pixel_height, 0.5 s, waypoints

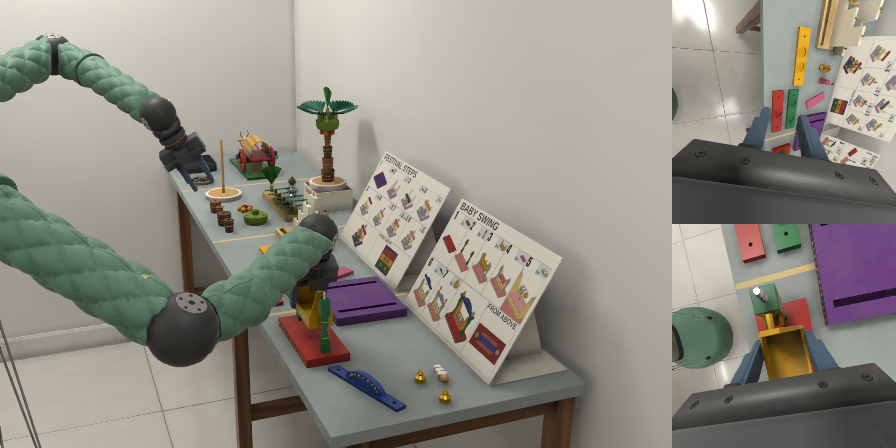R -68 779 1679, -13 92 38, 94 0 34, 55. L -349 594 2007, 45 88 15, 87 -47 15, 38. Base. Camera 867, 0 33 94, 100 0 0

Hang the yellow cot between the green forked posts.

R306309064500500500490 L201181273
